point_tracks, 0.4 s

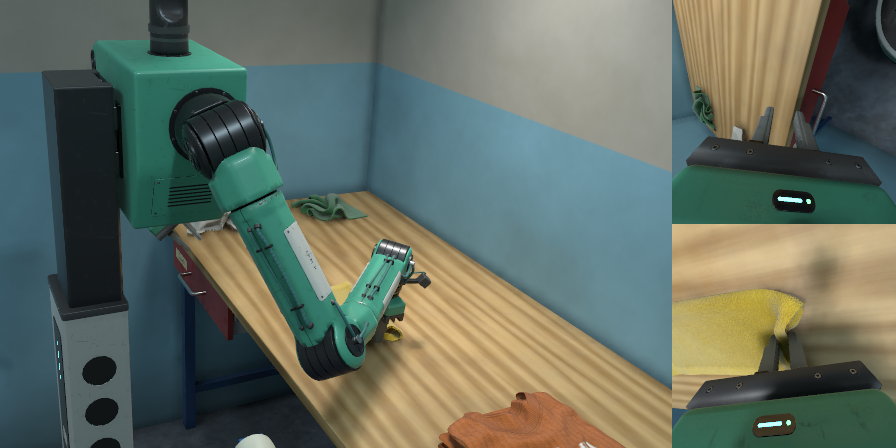R 92 252 1754, -14 86 50, 45 50 -74, 14. L -386 45 2044, 52 63 57, -72 69 -11, 31. Base. Camera 1696, 6 -93 -37
0: (384.0, 290.3, 1.695)
1: (371.3, 328.2, 1.767)
2: (378.7, 337.4, 1.742)
10: (161.2, 211.1, 1.976)
11: (183.5, 246.5, 2.042)
12: (197.5, 233.5, 2.047)
base: (0.000, 0.000, 0.000)

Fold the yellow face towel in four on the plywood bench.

0: (382.8, 290.7, 1.698)
1: (370.7, 329.1, 1.768)
2: (376.2, 336.0, 1.750)
10: (161.3, 211.1, 1.976)
11: (183.6, 246.5, 2.042)
12: (197.6, 233.5, 2.047)
